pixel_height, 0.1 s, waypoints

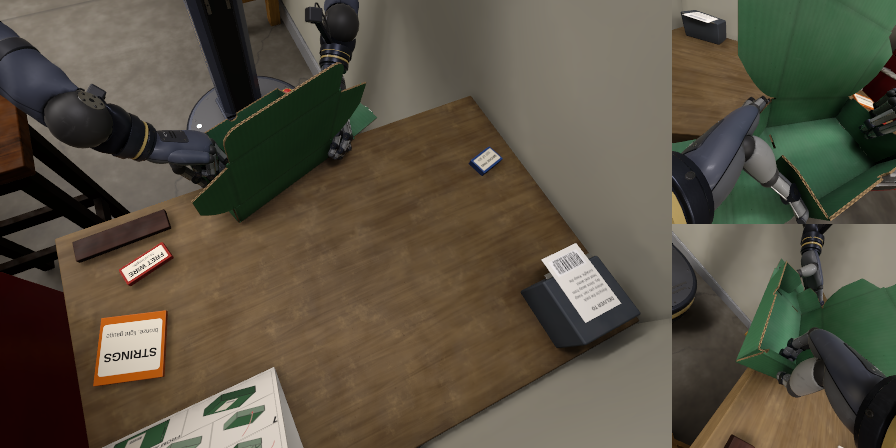R -211 580 335, 13 97 -21, 85 0 52, 6, tips 11 38 122, 23 59 124, 8 61 123, -10 43 56, -22 42 51. L -36 596 462, -65 59 -49, -61 -1 80, 96, tips 14 37 106, 21 -130 107, 4 -130 108, -13 -131 104, -31 -125 83. Base. Camera 631, 4 92 39, 100 -5 0

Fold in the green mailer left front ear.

R207178050500500500494t502529484i499491496m498485492r499499501l501499501 L303131035500502500500t502499501i499501500m500501500r500500500l500500500 B500500500
